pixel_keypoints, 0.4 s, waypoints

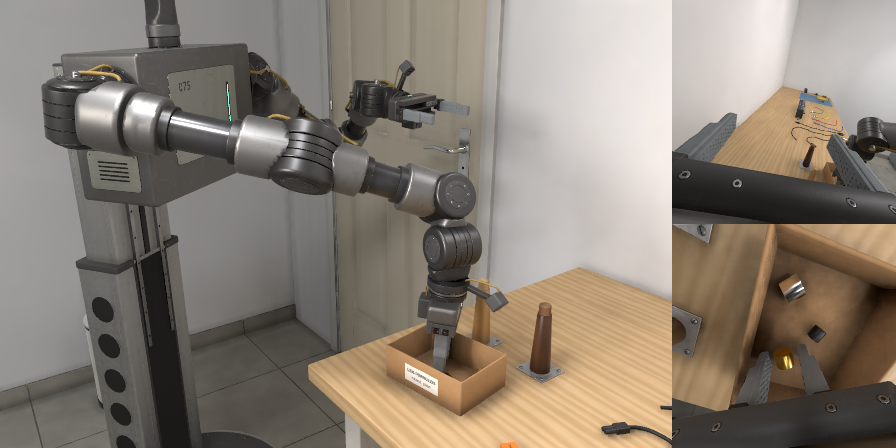R 182 232 1043, -2 94 34, -31 31 -90, 32. L 236 -233 1277, 68 28 -67, -73 27 -63, 110. Camera 586, -3 -95 -32

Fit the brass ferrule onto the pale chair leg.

R609609503606691502601714502 L567323500
